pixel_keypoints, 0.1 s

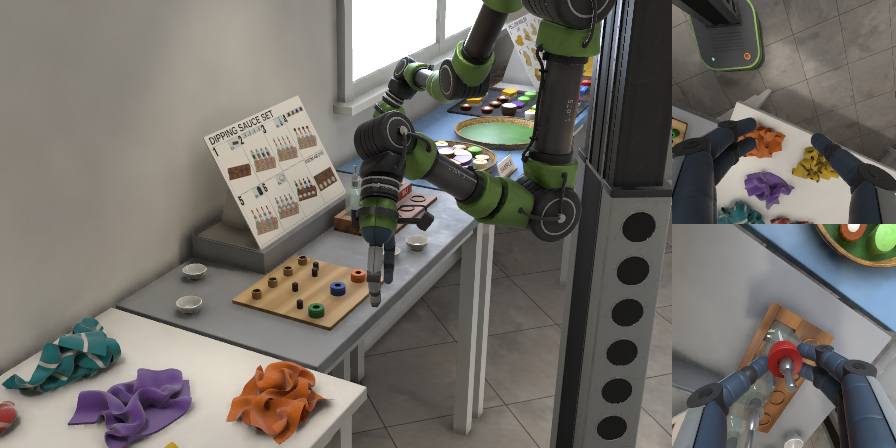R 164 -203 2520, 12 91 41, 99 -15 4, 26, tips 0 -23 145, 12 22 147, -12 19 146. L 68 98 1407, 2 92 40, -17 40 -90, 59, tips 0 38 145, 12 -38 146, -12 -38 146. Base. Camera 968, -1 -92 -40

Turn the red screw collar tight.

R552333501550394502561392499t500516495i500485496m500489496 L541487500538608498544572501t500500500i500500500m500500500 B500500500
